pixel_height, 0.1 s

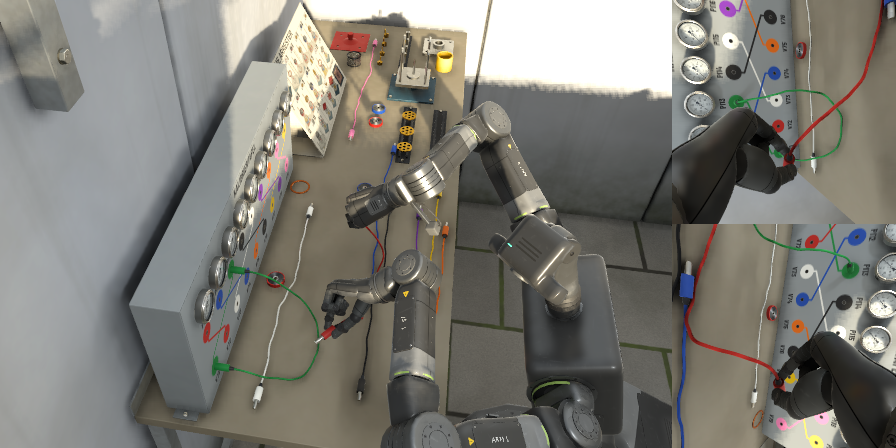R 47 1032 1053, -26 72 65, -84 16 -51, 2, tips 14 34 124, 16 59 125, 7 45 63, -10 43 56, -22 42 51. L -8 1032 741, -48 75 -45, 63 -6 -77, 2, tips 14 -34 125, 16 -59 126, 7 -45 63, -10 -43 56, -22 -42 51. Base. Camera 1182, 0 71 71, 100 0 0

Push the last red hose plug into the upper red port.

R354221150500496501498t503512496i502488495m500500501r500499500l500500500 L329328154501504501498t502485495i502515495m500500500r500500500l501501500 B500500500
